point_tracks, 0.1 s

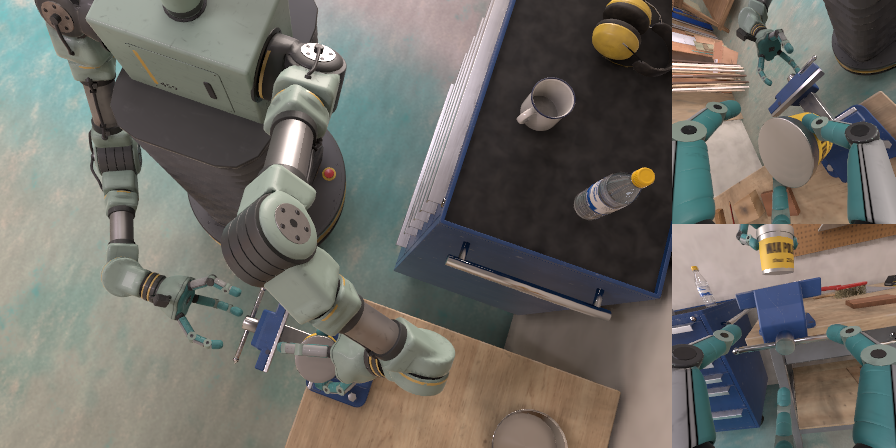R -217 185 1120, 94 33 -6, -27 83 49, 106, tips 0 -61 146, 53 31 147, -53 31 147. L -37 213 941, -66 10 74, 44 -75 49, 86, tips 0 31 145, 53 -31 147, -48 -36 148. Camera 1186, 1 -20 -98
0: (173.5, 294.2, 1.127)
1: (233.7, 290.3, 1.090)
2: (223.0, 337.1, 1.151)
3: (0.000, -0.061, 0.146)
4: (0.053, 0.031, 0.147)
5: (-0.053, 0.031, 0.147)
10: (362.3, 353.6, 0.852)
11: (327.0, 322.0, 0.967)
12: (298.3, 375.9, 0.914)
13: (0.000, 0.031, 0.145)
14: (0.053, -0.031, 0.147)
15: (-0.048, -0.036, 0.148)

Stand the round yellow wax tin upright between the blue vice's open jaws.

0: (173.6, 294.2, 1.127)
1: (233.8, 290.3, 1.090)
2: (223.1, 337.0, 1.151)
4: (0.053, 0.031, 0.146)
5: (-0.053, 0.031, 0.146)
10: (344.3, 355.0, 0.852)
11: (314.7, 320.7, 0.965)
12: (281.3, 361.1, 0.922)
13: (0.000, 0.015, 0.139)
14: (0.054, -0.031, 0.147)
15: (-0.030, -0.016, 0.147)
